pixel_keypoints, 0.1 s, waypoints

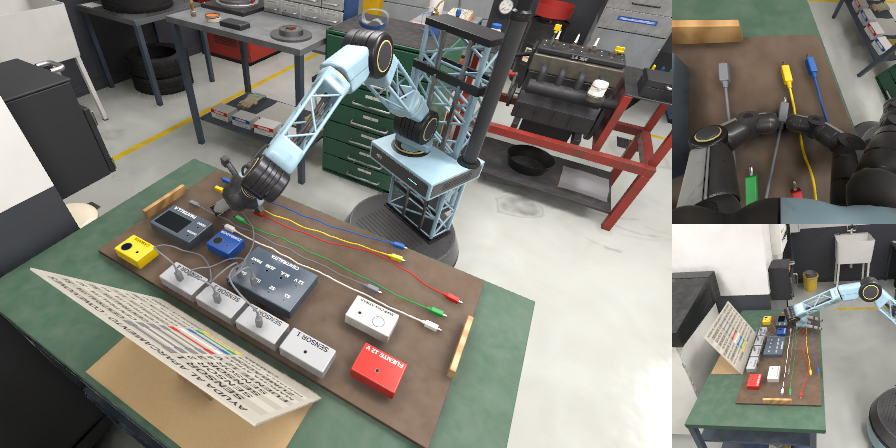R -297 -70 1052, -51 11 85, 69 -54 48, 7, tips 0 -18 158, 30 124 157, 0 12 161, -30 124 157. Base. Camera 704, 5 -73 -68

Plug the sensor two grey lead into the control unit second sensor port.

R409450498394463501399459497t500511493i500493506m500482488r500495505 B499500500
